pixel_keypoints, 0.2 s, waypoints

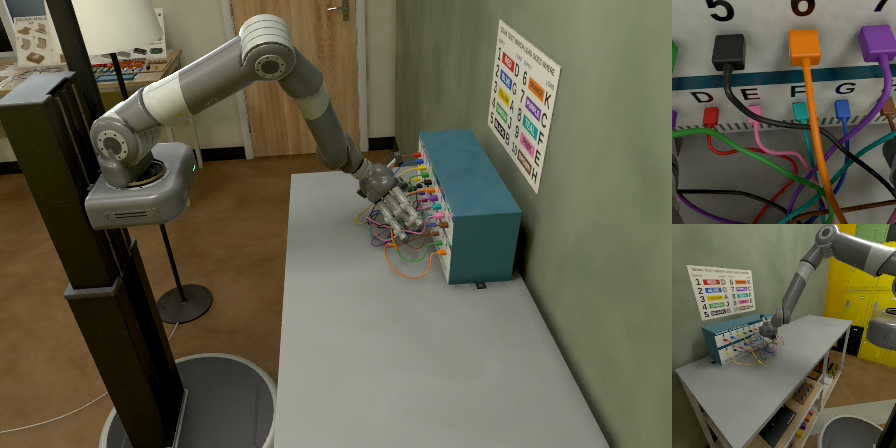R 214 -50 1488, 77 52 36, -4 62 -79, 152, tips 0 -93 176, 30 124 158, 0 91 178, -30 124 157. Base. Camera 893, -5 -83 -55

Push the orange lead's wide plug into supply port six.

R543437500572446500577500500t500501501i500503496m500500500r500500500 B500500500
